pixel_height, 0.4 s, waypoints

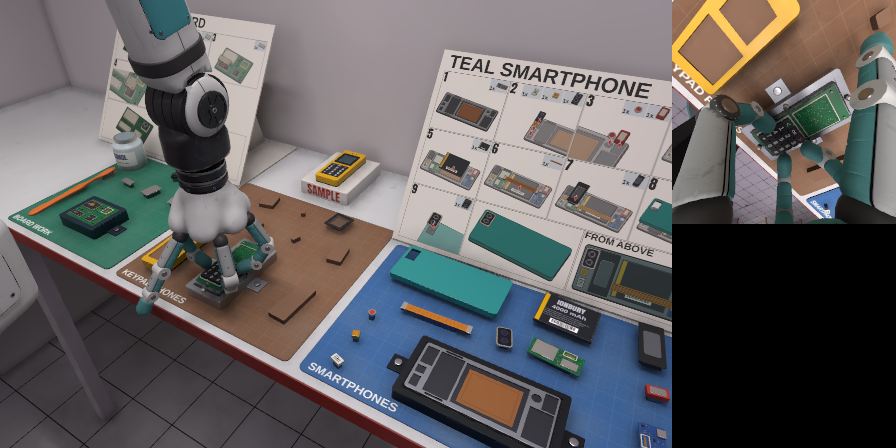R -167 448 510, 0 100 1, 87 0 -49, 41, tips 0 -29 132, 109 -35 133, 16 23 133, -16 23 133, -108 -35 133. Camera 472, -1 58 81, 100 1 0

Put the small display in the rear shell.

R221270027500500500501t500500500i503499497m501501500r499500500l496499496
